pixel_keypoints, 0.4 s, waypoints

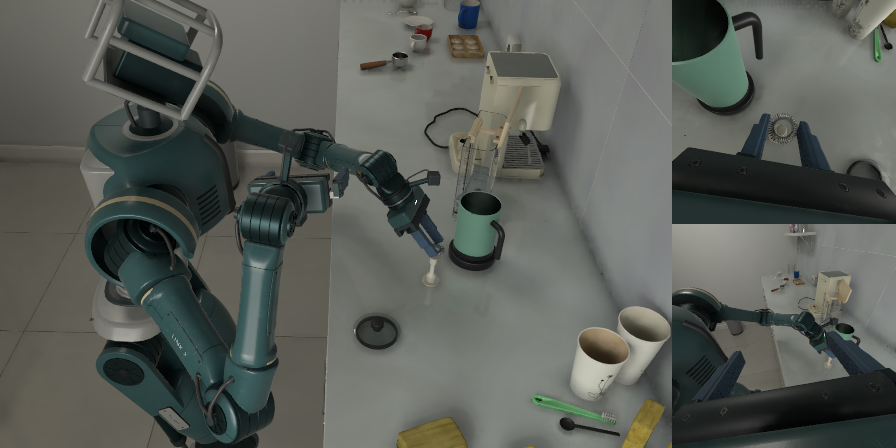R -46 -74 1020, 20 -33 92, 97 -3 -23, 110. L 209 43 1374, 59 75 30, -36 58 -73, 37. Base. Camera 986, 1 -79 -62

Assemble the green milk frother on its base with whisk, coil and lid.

L565476508594544518597534499
